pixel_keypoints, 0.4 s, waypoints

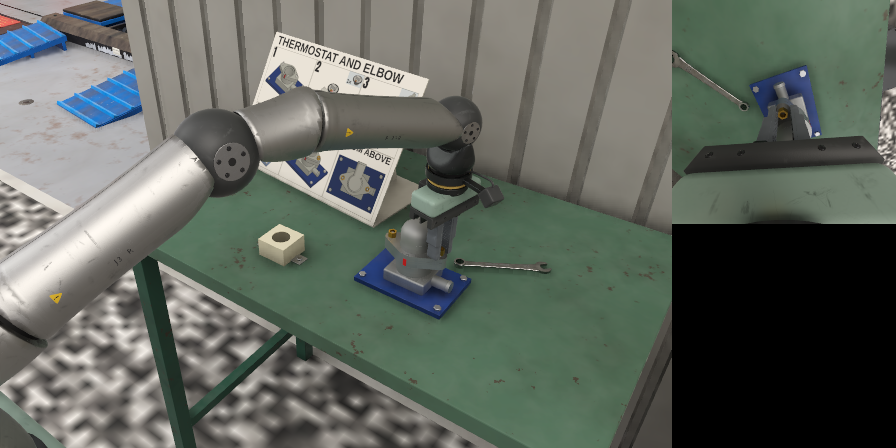R 170 39 1012, 0 82 57, -76 37 -53, 18. Base. Camera 704, 0 -82 -57

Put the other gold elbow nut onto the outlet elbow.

R610441501602528502604541501 B500500500
